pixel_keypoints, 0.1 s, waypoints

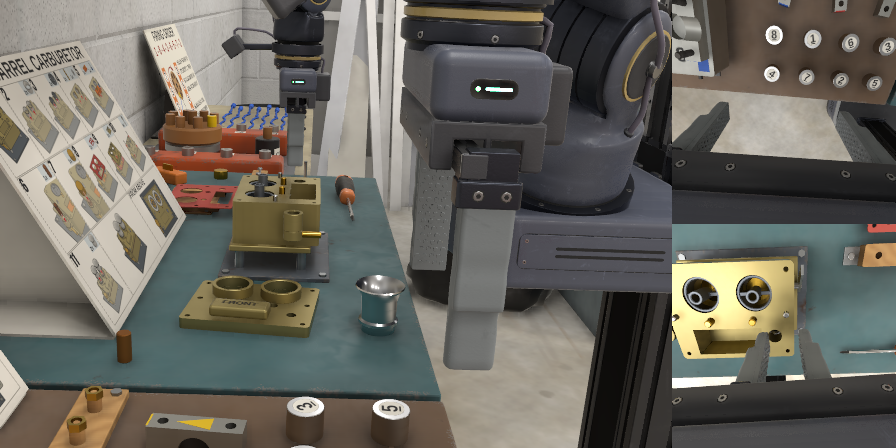R -58 -97 1040, -5 95 30, -8 -30 95, 29. L 56 32 377, -4 95 30, -3 -30 95, 110. Base. Camera 1128, 5 -95 -30

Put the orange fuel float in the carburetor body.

R445256528445387528440377526 L631230502589530501633678501 B500500500
